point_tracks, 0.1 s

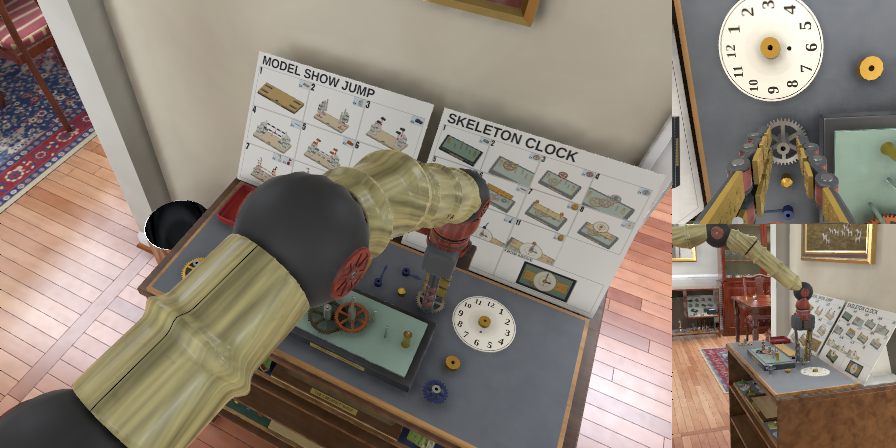R 184 133 984, -1 63 77, -46 69 -57, 28. Base. Camera 895, 1 -64 -77
0: (442.1, 256.2, 0.891)
1: (435.8, 283.5, 0.997)
2: (427.0, 302.5, 0.970)
base: (0.000, 0.000, 0.000)

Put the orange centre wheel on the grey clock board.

0: (442.6, 255.1, 0.889)
1: (436.1, 282.6, 0.995)
2: (427.4, 301.6, 0.968)
